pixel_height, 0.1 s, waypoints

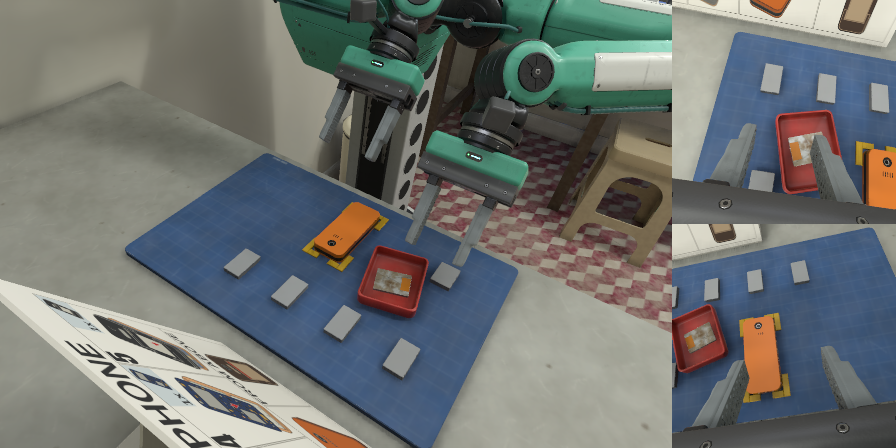R 40 345 542, -38 74 -56, -83 1 56, 65. L 142 372 375, -35 77 -54, -83 1 56, 49. Camera 468, 4 68 73, 100 -6 0

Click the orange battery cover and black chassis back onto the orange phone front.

done
